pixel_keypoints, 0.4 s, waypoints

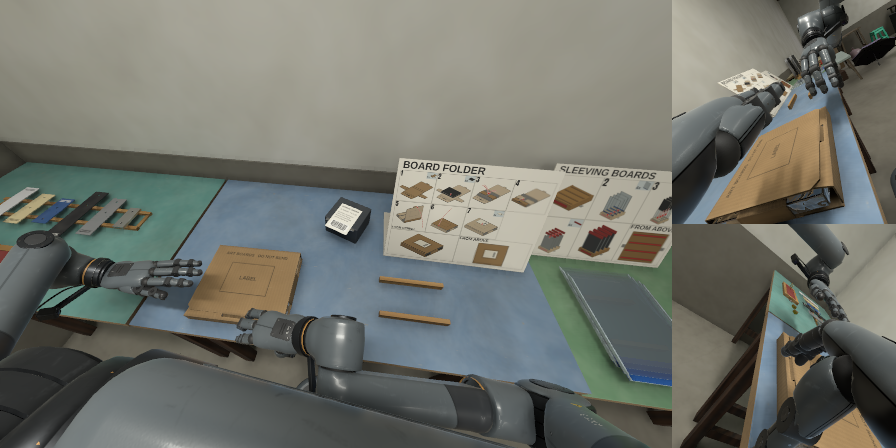R -152 261 492, -32 54 78, -90 -42 -7, 96, tips 17 -13 122, 29 104 124, 6 107 125, -18 107 121. L -402 176 553, 49 61 62, -86 43 27, 28, tips 57 -104 74, 33 -143 97, 6 -153 102, -22 -144 97. Base. Head 12 50. Camera 1420, 0 -64 -77

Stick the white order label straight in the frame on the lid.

R465600597464635573429616550t500519502i498484501m500484500r501484500 L290568533333604536345597545t498500500i500500500m500500500r500501501 B500500500 E499500
